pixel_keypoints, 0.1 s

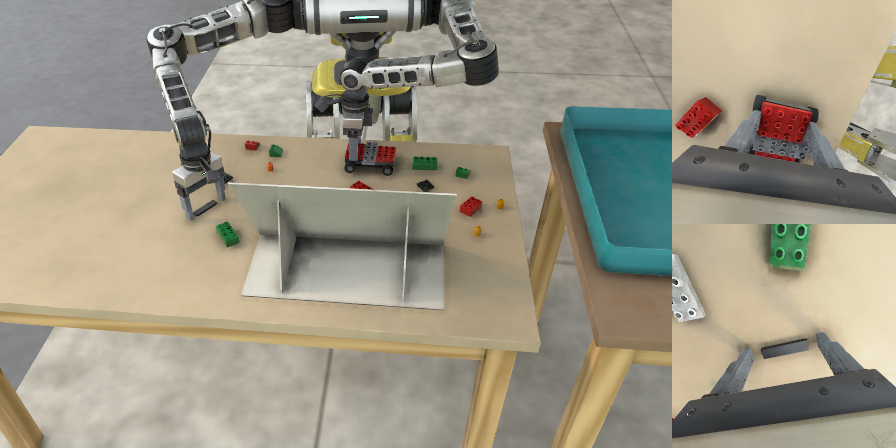R -318 -47 1496, 3 76 65, -66 50 -56, 88. L 50 -198 1603, 2 76 65, 15 -65 75, 63. Base. Camera 948, -3 -76 -65

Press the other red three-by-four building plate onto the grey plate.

R361410500386454500352486500 L518325500520375498517398503 B500500500
